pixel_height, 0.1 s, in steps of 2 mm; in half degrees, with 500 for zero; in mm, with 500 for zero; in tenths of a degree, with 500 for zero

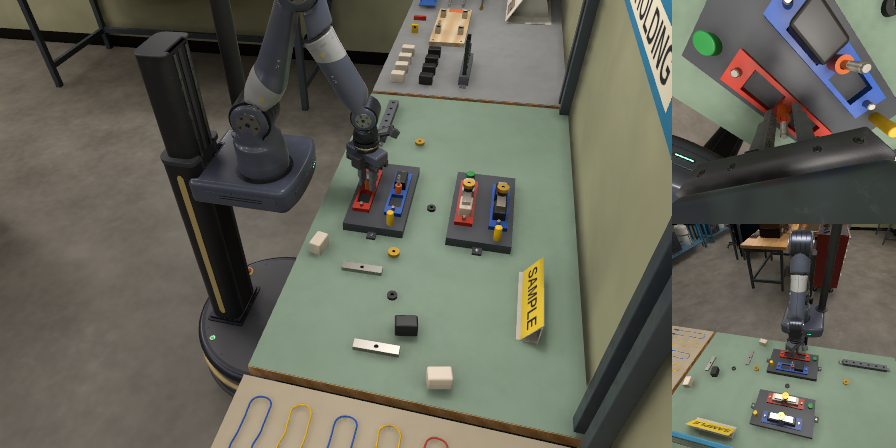R 34 920 1166, 0 100 0, 70 0 -71, 26. Base. Camera 1816, -4 67 74, 100 6 0

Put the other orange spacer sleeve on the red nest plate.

R367183448500500500501 B500500500
